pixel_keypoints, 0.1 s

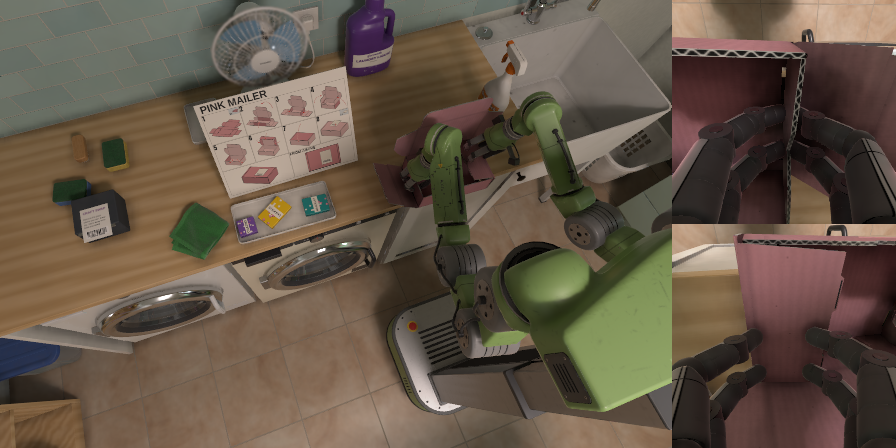R 425 -217 1194, -27 21 94, -92 24 -31, 36, tips 18 -25 147, 18 26 146, -18 25 147, -18 -25 147. L 239 -126 1226, -11 31 94, -95 25 -19, 0, tips 18 9 146, 18 -5 145, -18 -4 145, -18 9 146. Base. Camera 2021, 2 -36 -93

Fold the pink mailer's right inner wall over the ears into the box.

R666366502649388503631394500t500496500i500507500m500504500r500496500 L588413506571442505580438506t501491496i499510496m499510496r499486494 B500500500
